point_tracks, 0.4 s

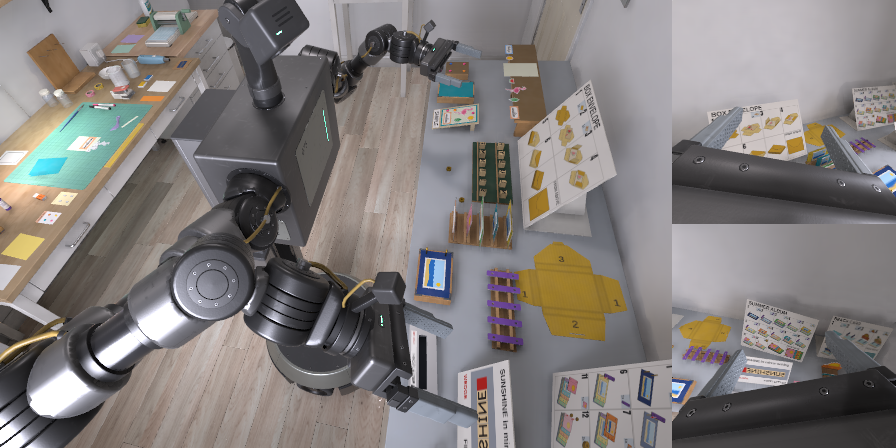R 134 167 439, 89 41 19, -5 51 -86, 110. L 371 -440 1065, 81 45 -36, -55 79 -26, 110. Base. Camera 1018, -12 -61 -79
0: (358.8, 329.2, 0.417)
1: (439.1, 325.0, 0.495)
2: (462.7, 419.3, 0.383)
10: (428.0, 54.9, 1.108)
11: (455.6, 83.2, 1.048)
12: (476.9, 51.7, 1.081)
base: (0.000, 0.000, 0.000)

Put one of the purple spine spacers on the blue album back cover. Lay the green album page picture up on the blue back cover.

0: (377.5, 358.2, 0.419)
1: (452.3, 335.6, 0.501)
2: (483.4, 439.7, 0.398)
10: (428.0, 55.0, 1.108)
11: (455.6, 83.3, 1.047)
12: (477.0, 51.8, 1.081)
